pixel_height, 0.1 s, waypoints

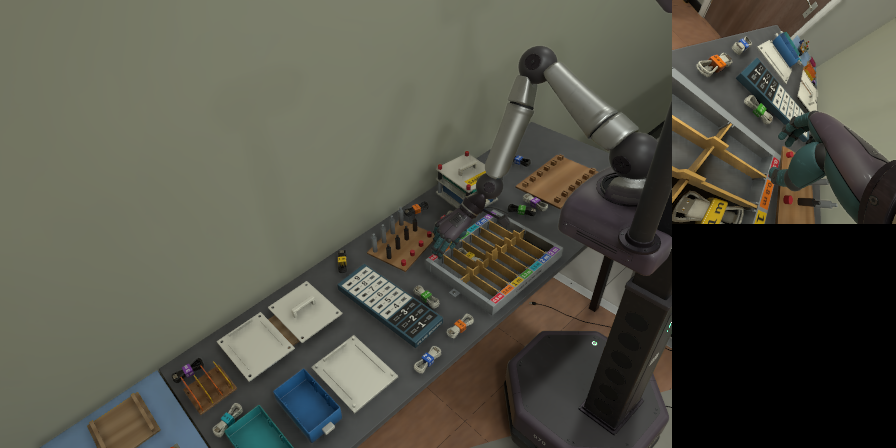R 193 1199 1179, -25 96 13, -78 -12 -62, 43, tips 15 18 125, 24 78 126, 6 73 125, -10 40 66, -21 39 59. Base. Camera 1298, -8 66 74, 99 12 0

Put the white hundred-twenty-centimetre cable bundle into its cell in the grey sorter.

R429261102487499497492t501507499i500494499m500496499r500500499l500500500 B500499500
